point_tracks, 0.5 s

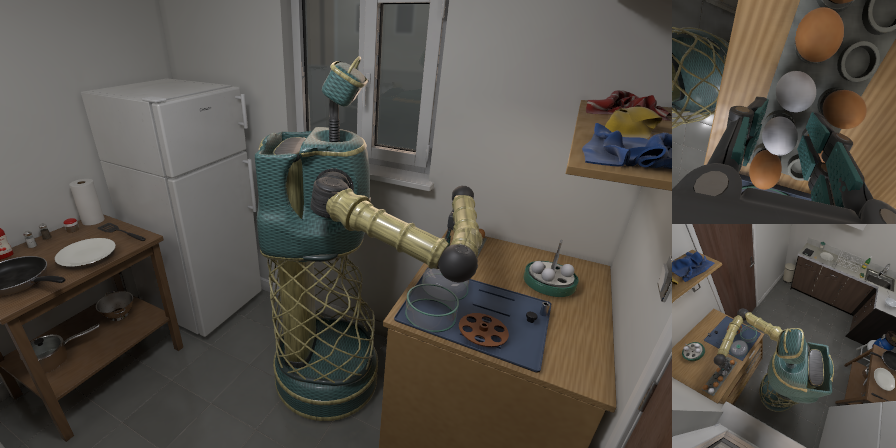R 512 92 1735, 0 88 47, 90 21 -39, 48. Base. Camera 956, 0 -88 -47
0: (457.9, 219.5, 1.679)
1: (446.0, 242.5, 1.748)
2: (461.9, 246.0, 1.722)
base: (0.000, 0.000, 0.000)

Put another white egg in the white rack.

0: (457.2, 223.1, 1.687)
1: (445.5, 245.8, 1.756)
2: (461.3, 249.4, 1.730)
